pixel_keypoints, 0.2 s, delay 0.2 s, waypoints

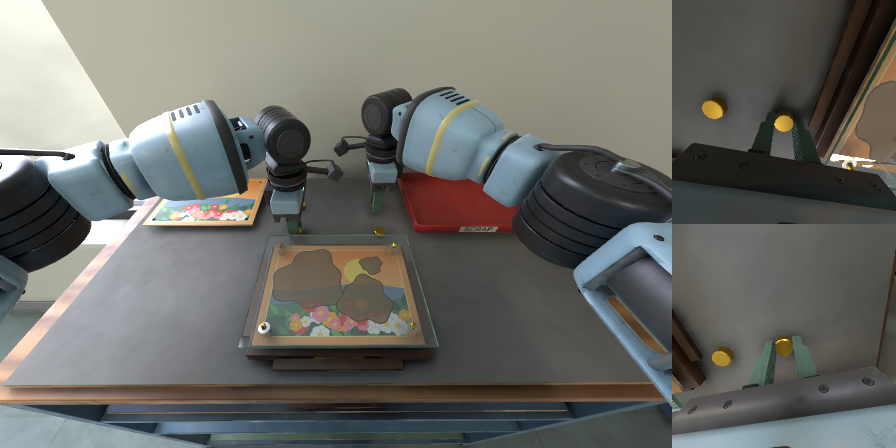R 95 -51 579, 2 72 70, -1 -70 72, 25. L -87 12 517, -2 72 70, -1 70 -72, 24. Base. Head 0 44. Camera 395, 0 -72 -69

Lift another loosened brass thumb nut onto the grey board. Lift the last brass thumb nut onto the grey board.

R544399500540478496537457504 L452436500457519494460494504 B499500500 E499500
